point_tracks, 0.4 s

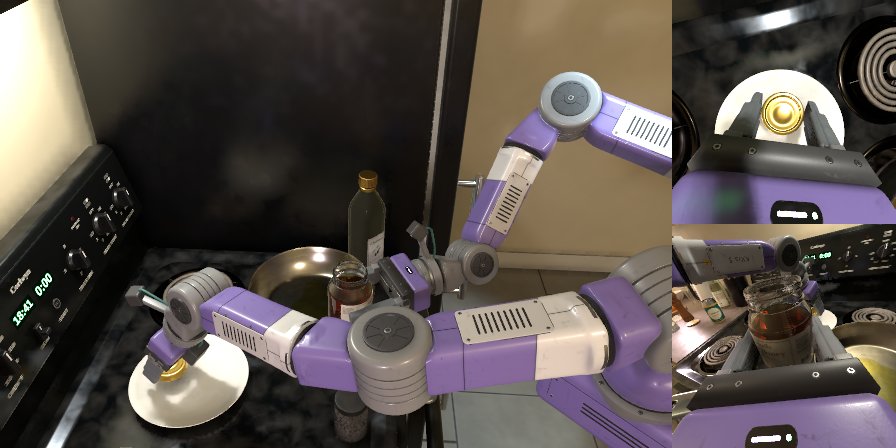R 19 124 897, -93 28 -23, -35 -54 77, 69. L -287 231 960, -43 56 71, 50 -50 70, 58. Camera 786, -1 -82 -58
0: (415.0, 278.5, 0.925)
1: (357.7, 320.1, 0.863)
2: (337.0, 283.9, 0.932)
10: (182.4, 328.7, 0.875)
11: (181.5, 344.1, 0.987)
12: (148.5, 375.2, 0.932)

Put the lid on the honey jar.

0: (415.4, 278.2, 0.925)
1: (356.8, 317.5, 0.867)
2: (338.3, 285.3, 0.927)
10: (187.0, 282.0, 0.815)
11: (189.0, 304.4, 0.927)
12: (155.0, 328.9, 0.883)
